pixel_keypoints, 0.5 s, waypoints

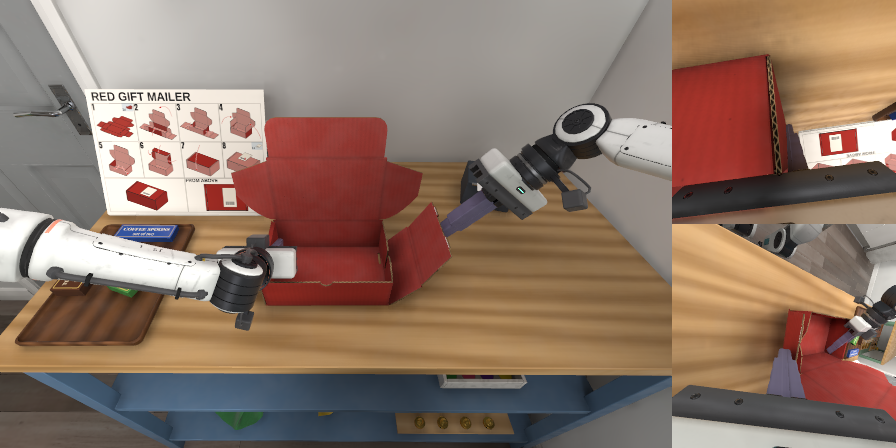R 196 18 564, -61 57 55, -79 -44 -42, 0. L -135 46 657, 0 -13 99, -100 0 0, 9. Base. Head 0 44. Camera 1372, 0 -72 -69

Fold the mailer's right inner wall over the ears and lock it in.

R613456505572526522546499477 L426552505435532504444532504 B500500500
